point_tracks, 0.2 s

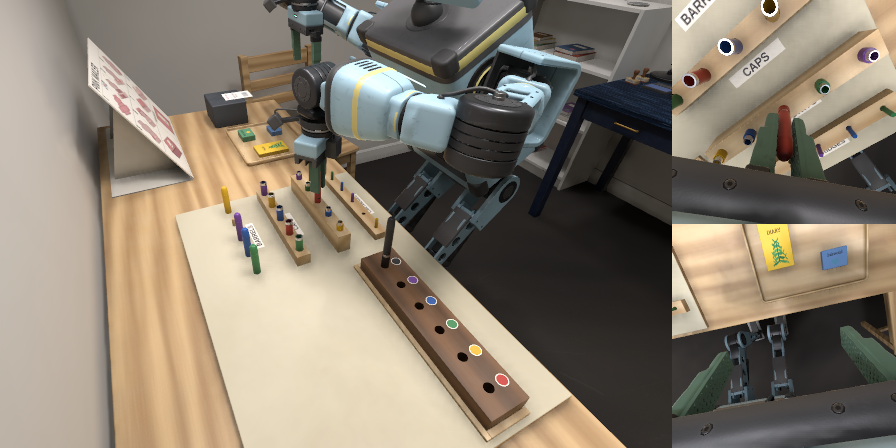R -79 -428 984, -2 78 63, -47 -57 68, 110. L -39 -84 793, -3 77 63, 39 -57 72, 13. Base. Camera 534, 2 -78 -63
0: (303.6, 8.0, 0.909)
1: (315.6, 67.0, 0.940)
2: (295.2, 53.6, 1.029)
10: (316.7, 130.6, 0.717)
11: (320.0, 179.4, 0.805)
12: (313.3, 187.3, 0.781)
base: (0.000, 0.000, 0.000)

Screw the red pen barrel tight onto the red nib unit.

0: (303.6, 8.1, 0.909)
1: (315.6, 67.1, 0.940)
2: (295.2, 53.7, 1.029)
10: (316.7, 130.7, 0.717)
11: (321.5, 177.8, 0.811)
12: (311.7, 189.2, 0.776)
